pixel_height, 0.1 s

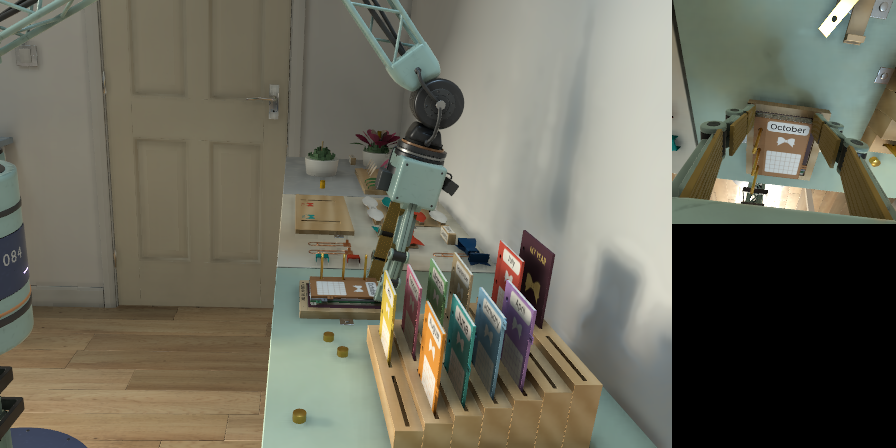R 110 419 1007, -20 98 -2, 7 0 -100, 90. Base. Camera 466, 2 30 95, 100 -6 0

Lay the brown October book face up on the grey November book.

R381279045500500501513 B500500500
